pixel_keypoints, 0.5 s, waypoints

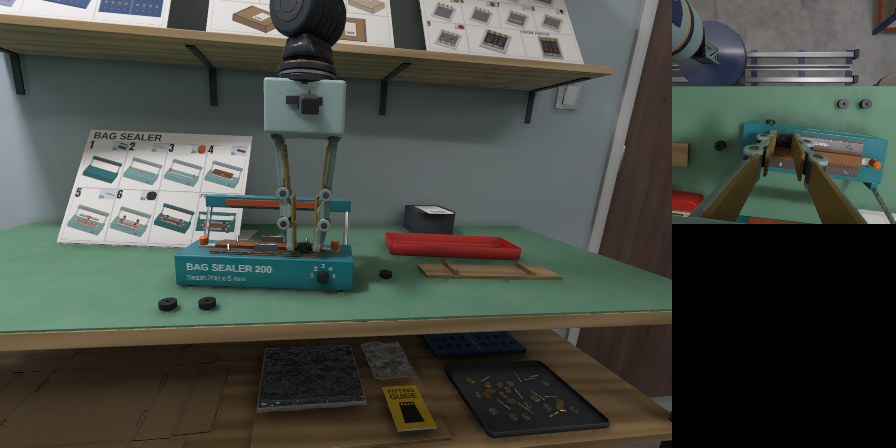R -54 19 536, -4 97 22, -100 -4 0, 31. Base. Camera 237, 4 -97 -23

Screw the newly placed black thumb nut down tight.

R469409500479516501457514500 B500500500
